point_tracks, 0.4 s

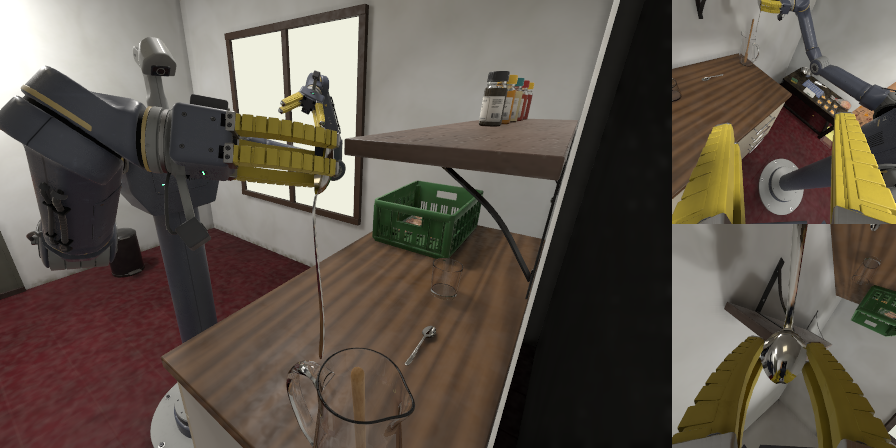R -16 -72 360, 94 6 33, -34 4 94, 51. L -119 -358 1030, -19 74 -64, -90 -39 -18, 110. Camera 502, 0 -93 -37
0: (212.4, 147.1, 0.320)
1: (331.4, 154.0, 0.326)
2: (313.6, 167.9, 0.393)
10: (308.7, 100.0, 1.107)
11: (282.0, 108.2, 1.018)
12: (317.5, 125.7, 1.042)

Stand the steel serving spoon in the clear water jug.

0: (233.2, 148.7, 0.295)
1: (361.3, 151.5, 0.279)
2: (350.4, 157.8, 0.339)
10: (308.8, 100.1, 1.107)
11: (282.1, 108.2, 1.018)
12: (317.6, 125.7, 1.042)
